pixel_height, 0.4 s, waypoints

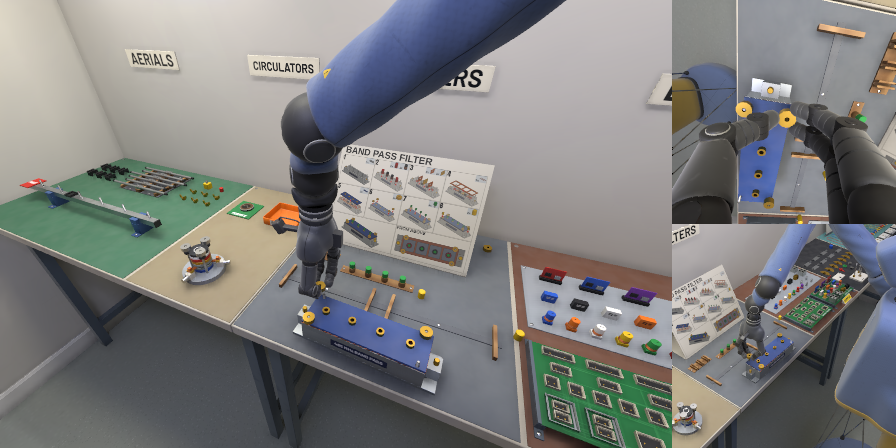R -37 466 448, -1 100 4, 32 -4 95, 13, tips 0 -18 176, 15 17 177, -15 18 178. Camera 577, 0 57 82, 100 0 0

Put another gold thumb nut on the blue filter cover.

R323284108500494499487t500512496i500491497m500490497
